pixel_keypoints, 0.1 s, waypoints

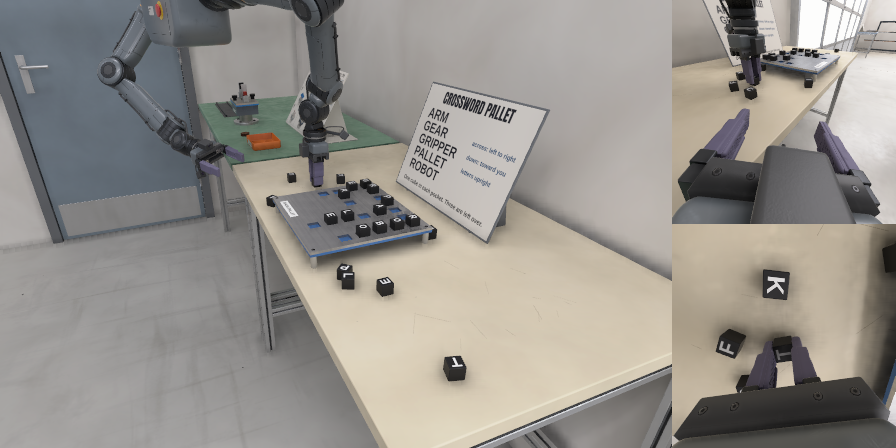R -60 -137 1312, 1 89 45, 39 41 -82, 24. L -338 -189 1355, 82 39 -42, -57 52 -63, 94. Base. Camera 1324, -2 -89 -45

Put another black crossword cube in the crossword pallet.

R478375501478428498481434503 L367391500 B500500500
